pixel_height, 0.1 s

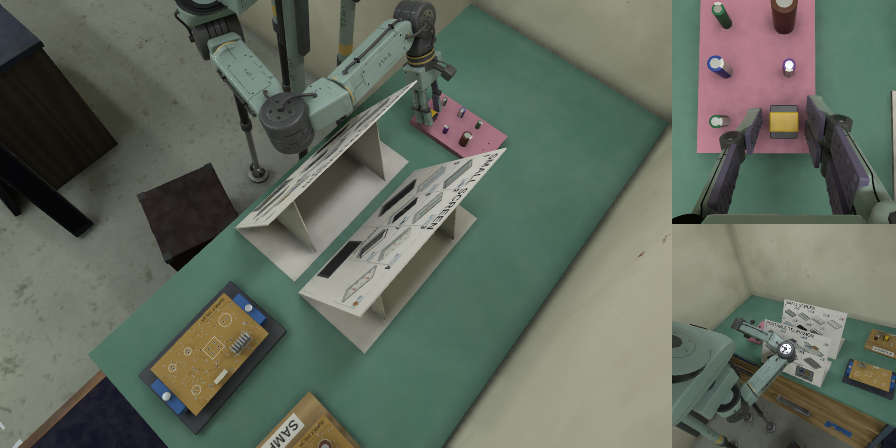R 267 879 687, 33 90 -29, -66 0 -75, 43. Base. Camera 925, 3 92 39, 100 -3 0

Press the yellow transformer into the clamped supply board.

R430110046500500500460 B500500500
